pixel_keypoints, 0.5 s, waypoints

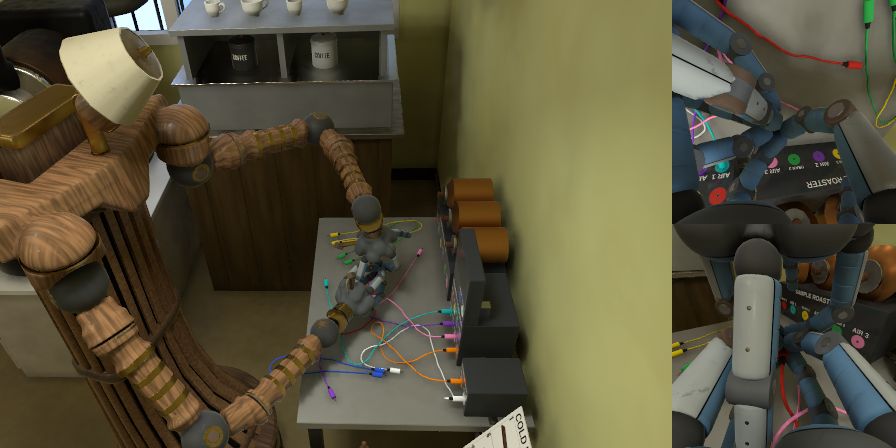R 129 151 1698, 57 -54 62, 61 78 12, 8, tips 0 -14 177, 13 0 178, 0 14 178, -15 0 178. L 146 131 1715, 22 61 76, -73 -41 54, 0, tips 0 8 162, 133 0 168, -1 -10 163, -135 0 167. Base. Camera 1328, -5 -77 -64

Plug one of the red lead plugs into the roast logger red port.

R519607500539568500542574500t500512493i478501486m500481488r521501487 L539528500540557503551565496t500513500i509500493m501488500r491500493 B500500500
